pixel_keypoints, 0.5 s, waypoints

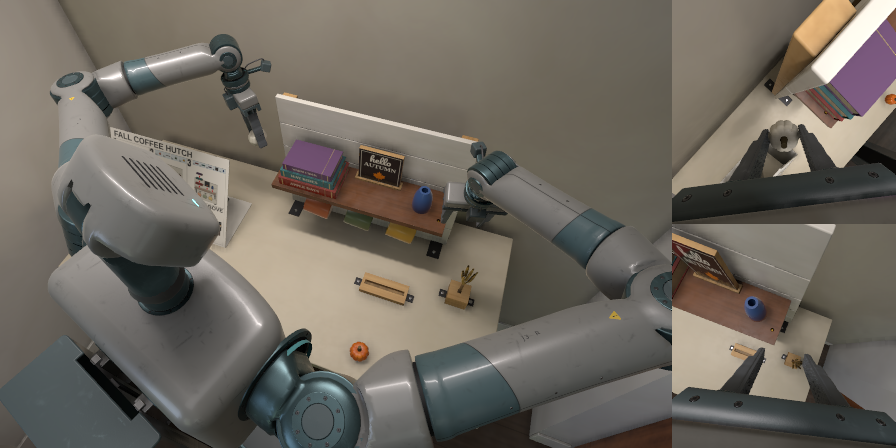R 295 -11 1011, 7 28 96, 99 10 -10, 70. L -223 -247 1235, 16 63 76, 49 62 -61, 53. Base. Camera 1200, -2 -56 -83

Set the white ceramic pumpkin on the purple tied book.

R636466500605488500644494500 L448315385458384399454360397 B500500500
